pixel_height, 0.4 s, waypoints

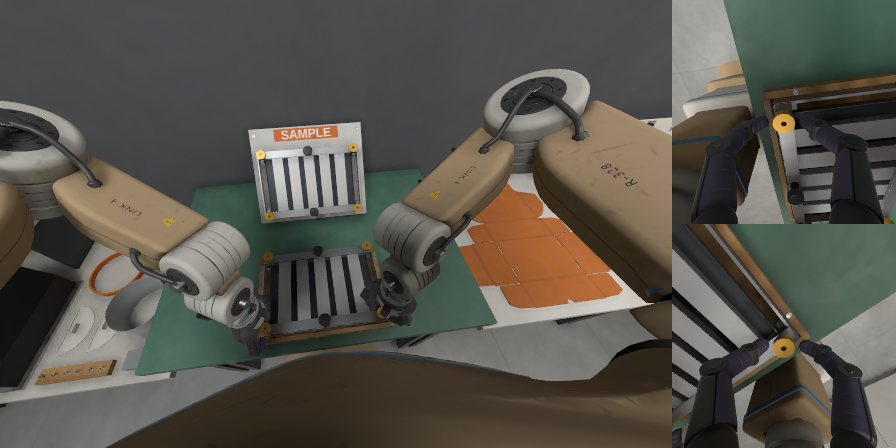R 111 551 143, 0 100 0, 84 0 -54, 35, tips 0 -26 146, 0 26 147. L -163 552 107, 0 100 0, -3 0 100, 36, tips 0 27 146, 0 -26 147. Base. Camera 606, 0 81 59, 100 0 0

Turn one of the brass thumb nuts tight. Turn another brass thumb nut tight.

R382311055500391501501t500500500i500500500 L263327055500391500499i500500500 B500500500
